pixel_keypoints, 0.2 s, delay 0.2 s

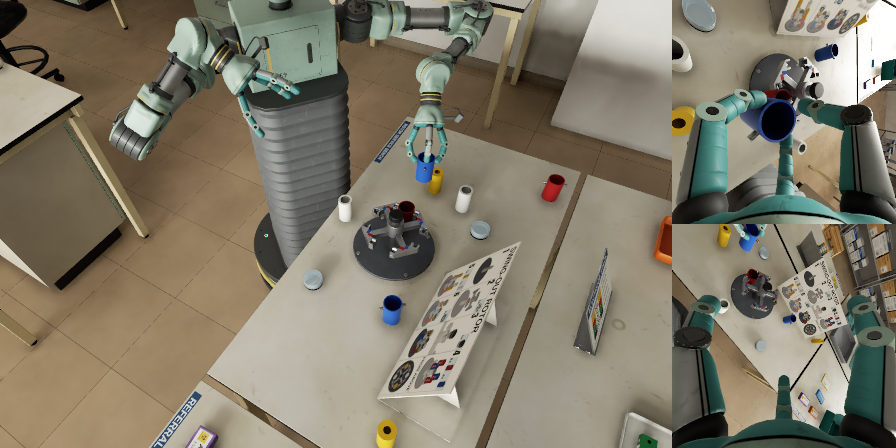R -134 -284 1107, 76 57 30, -10 56 -82, 142, tips 0 -82 147, 71 41 147, -71 41 147. L 261 -189 1331, -5 99 14, -12 14 -98, 46, tips 0 26 144, 31 -13 146, -30 -14 146. Base. Camera 1159, -4 -63 -78

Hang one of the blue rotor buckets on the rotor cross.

R403272500450306500437341500 L566361471553424481557424470t500500500i486502496m512503497 B500500500
